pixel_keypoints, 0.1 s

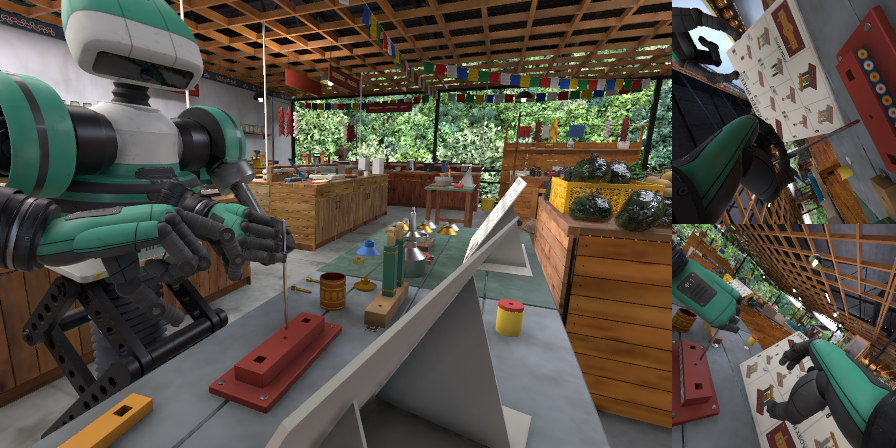R -139 69 365, 52 75 41, 74 -63 23, 56, tips 15 12 124, 24 82 125, 6 83 125, -10 40 66, -21 39 60. L -75 49 560, 91 26 32, -27 -18 94, 0, tips 18 -37 106, 19 -53 108, 7 -45 63, -10 -43 56, -22 -42 51. Base. Camera 336, 1 -98 -19

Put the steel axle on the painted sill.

R277463500333637499397559501t500499500i500500500m500500500r500500500l500500500 L375521502451545504453552496t500493496i501507495m500501501r500500500l500500500 B500500500
